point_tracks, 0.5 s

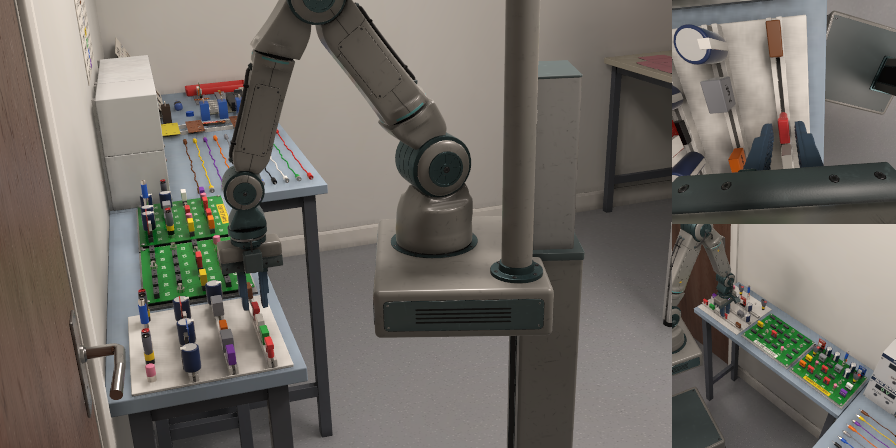R -150 143 1510, 6 93 36, 97 -14 21, 24. Base. Camera 725, -6 -93 -36
0: (247.6, 240.5, 1.467)
1: (242.1, 302.3, 1.506)
2: (265.6, 298.4, 1.515)
base: (0.000, 0.000, 0.000)

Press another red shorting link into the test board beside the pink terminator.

0: (248.5, 246.6, 1.471)
1: (242.8, 308.1, 1.510)
2: (266.2, 304.2, 1.519)
